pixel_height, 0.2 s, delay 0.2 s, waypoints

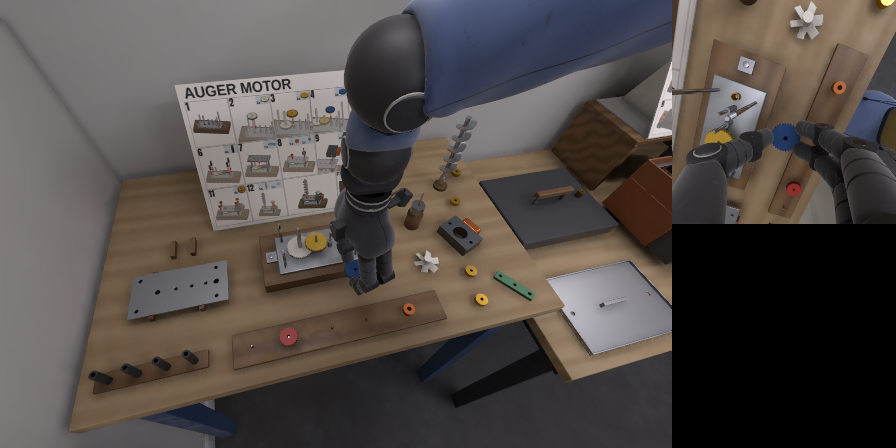R 52 492 277, 0 100 0, 50 0 -87, 26, tips 0 -25 176, 15 24 177, -15 23 178. Base. Camera 588, 3 80 60, 100 -4 0

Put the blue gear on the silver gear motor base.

R331223117500500499486t500511496i500492498m500490497 B500500500
